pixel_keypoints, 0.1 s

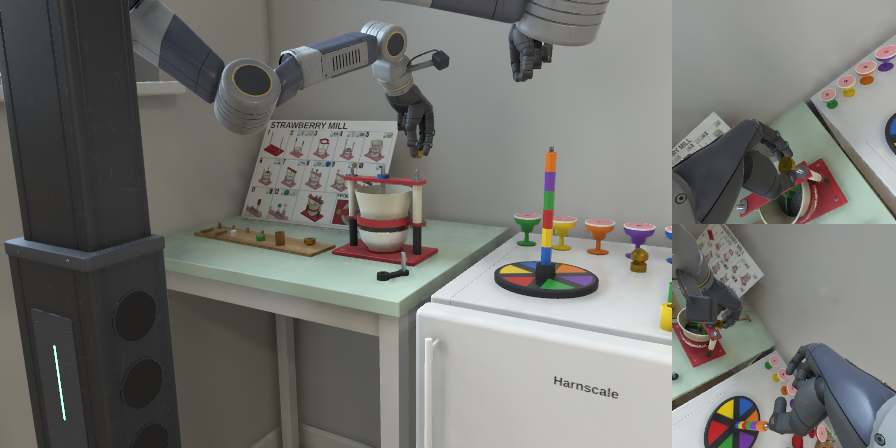R 325 -246 1076, 3 97 23, 12 -23 97, 21, tips 16 22 106, 17 72 108, 6 43 74, -10 40 66, -21 39 60. L 166 -151 1237, 4 97 22, -54 21 -81, 18, tips 15 -29 124, 23 -61 125, 7 -64 125, -10 -43 55, -22 -42 51. Base. Camera 1218, -3 -97 -23

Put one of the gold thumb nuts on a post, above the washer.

R685184500684291498681290502i500501500m500500500r500500500l500500499 L580302500579393505584391495t501487496i499505498m500509496r500501500l501500500 B500500500
